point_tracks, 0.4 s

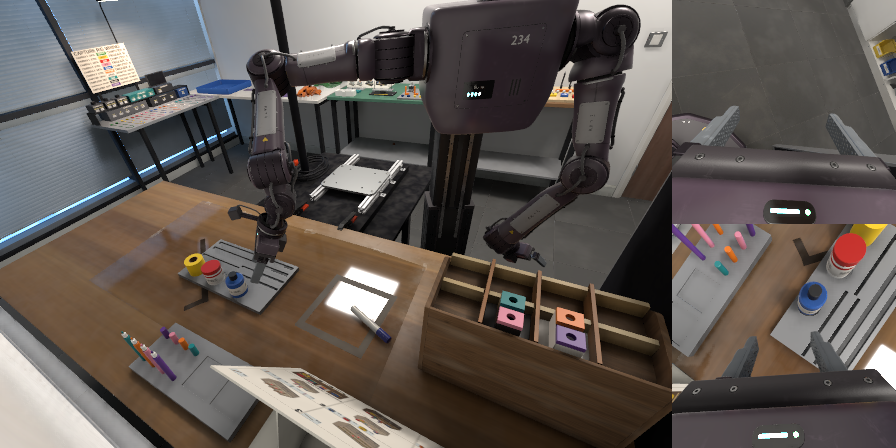R -203 112 783, -39 79 48, -16 -57 80, 66. L 703 131 1138, 75 44 50, 50 13 -86, 110. Base. Camera 1576, -10 -80 -60
0: (268.6, 230.4, 0.726)
1: (254.5, 279.0, 0.749)
2: (256.0, 255.9, 0.818)
10: (509.6, 245.4, 1.079)
11: (543.6, 262.6, 1.083)
12: (507.5, 254.6, 1.194)
base: (0.000, 0.000, 0.000)

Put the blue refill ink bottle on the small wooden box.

0: (250.5, 236.4, 0.776)
1: (235.4, 279.5, 0.806)
2: (242.5, 257.2, 0.875)
10: (509.7, 245.5, 1.078)
11: (543.6, 262.7, 1.083)
12: (507.5, 254.6, 1.194)
